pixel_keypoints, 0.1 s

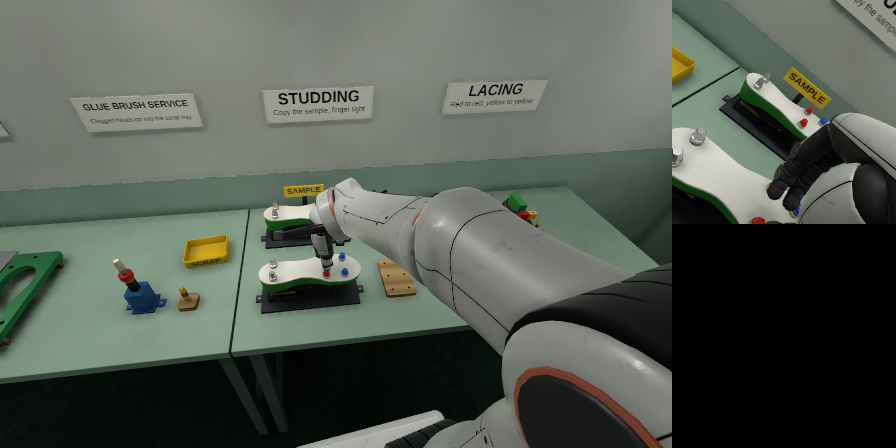R -27 83 769, 0 74 67, -17 -66 73, 21, tips 21 45 177, 33 88 178, 9 88 178, -14 57 94, -30 56 85. Base. Camera 761, 0 -75 -67

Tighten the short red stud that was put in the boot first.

R488502516490566511488545517t500500500i500500500m500500500r500500500l500500500 B500500500
